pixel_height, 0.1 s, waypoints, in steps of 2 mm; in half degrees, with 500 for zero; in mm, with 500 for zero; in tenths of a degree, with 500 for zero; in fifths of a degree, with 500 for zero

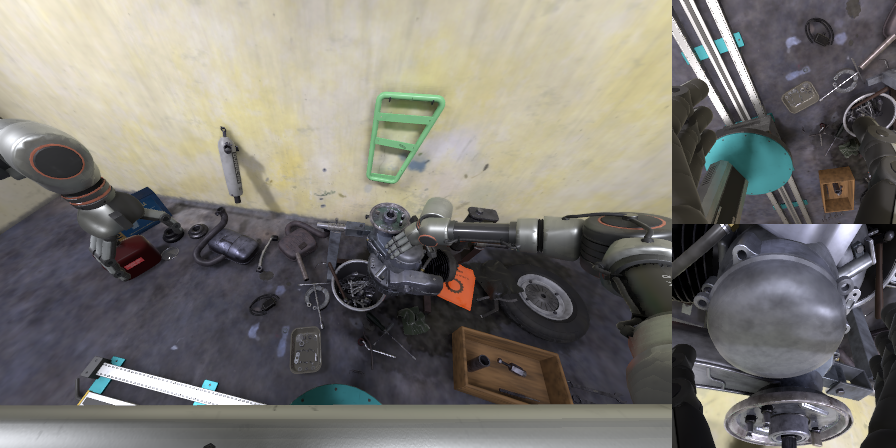R 276 697 503, -8 97 21, -94 0 -35, 126, tips 0 -82 141, 23 80 143, 0 80 143, -23 80 143. L -420 412 292, 0 100 0, 54 0 84, 116, tips 0 67 145, 23 -66 146, 0 -66 147, -23 -66 147. Base. Head 0 49. Camera 1114, 0 75 66, 100 0 0

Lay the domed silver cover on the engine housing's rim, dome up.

R413240234500499500499t500500500i500500500m500500500r500500500 L148247351500500500501t500500500i500500500r500500500 B500500500 E502500
